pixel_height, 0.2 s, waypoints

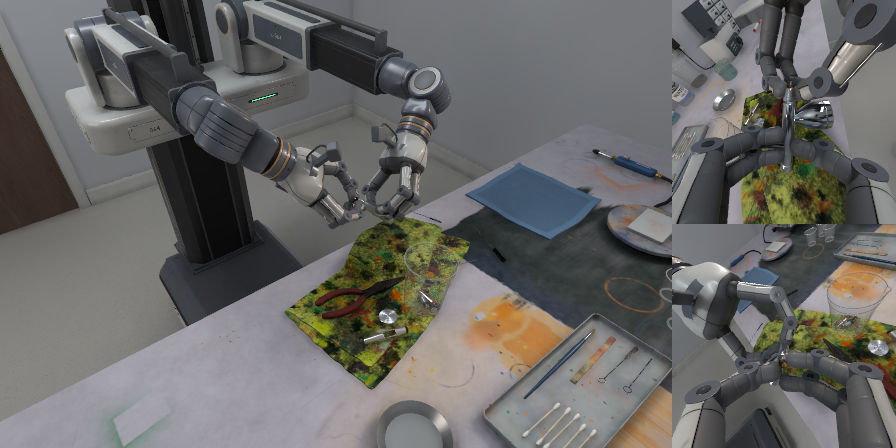R 23 415 573, 72 66 21, -1 31 -95, 0, tips 0 -11 130, 12 11 131, -12 2 128. L 60 441 575, -40 60 -69, -58 42 70, 5, tips 0 14 130, 12 -8 131, -12 -7 131. Camera 543, -2 62 78, 100 3 0

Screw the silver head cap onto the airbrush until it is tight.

R358202129540538511499t500506496i500493497m500500500 L378215102500500500495t500482489i500517486m500517488
